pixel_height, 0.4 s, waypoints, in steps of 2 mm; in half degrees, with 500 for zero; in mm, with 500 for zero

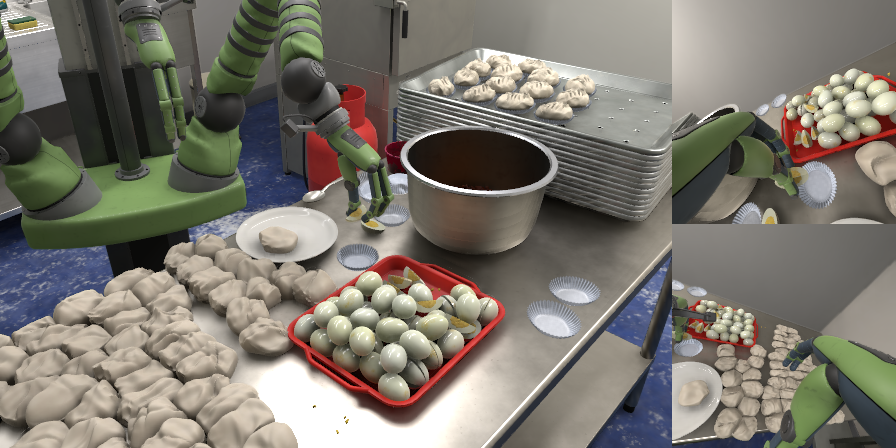R -282 387 953, 0 100 0, 34 0 -94, 118, tips 15 -28 141, 23 110 144, 6 110 144. L 30 575 948, 4 100 -4, -86 5 51, 18, tips 15 -23 147, 23 -57 144, 6 -56 144. Camera 1526, -1 53 84, 100 2 0

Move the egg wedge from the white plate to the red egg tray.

R170116570 L433252468479450479485t501495500i500503499m500502499
